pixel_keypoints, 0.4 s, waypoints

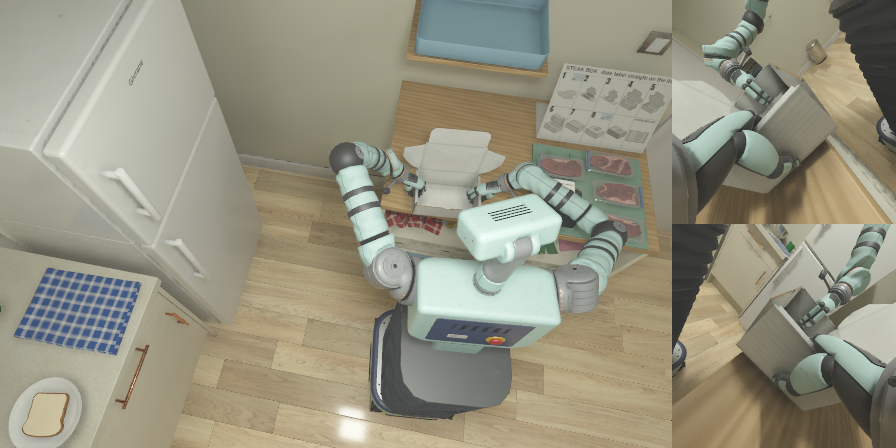R 493 -81 1513, -9 43 90, -99 -14 -4, 4, tips 14 38 103, 18 54 105, 4 55 104. L 280 -103 1525, 13 45 88, -98 -5 17, 4, tips 13 -28 104, 18 -44 105, 3 -45 105. Base. Camera 2250, -1 -44 -90

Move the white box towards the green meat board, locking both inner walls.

R653438501640464500636464501t502520489i499488496m500497499 L579427501576455500580455501t502476490i498516492m501509495 B510399547
